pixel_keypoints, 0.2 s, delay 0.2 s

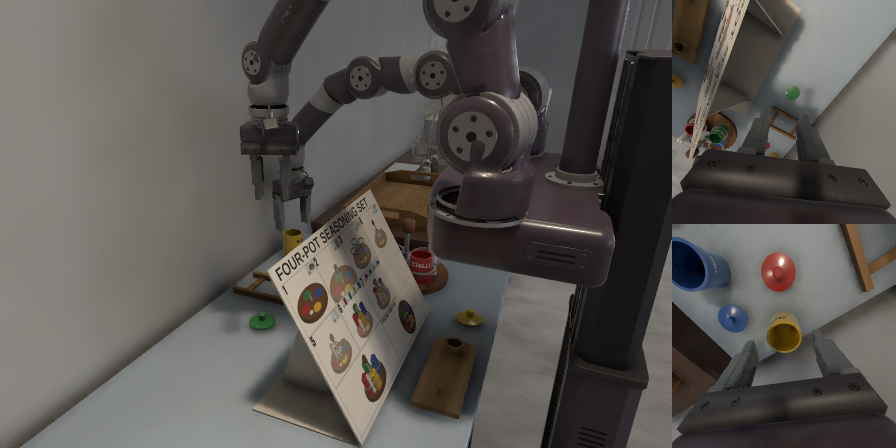R -117 -5 1329, -1 93 36, -73 25 -64, 76. L -114 -58 884, 0 93 37, -100 -2 4, 38. Base. Camera 582, 1 -93 -37

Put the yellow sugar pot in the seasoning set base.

R455448509 L433351500 B500500500
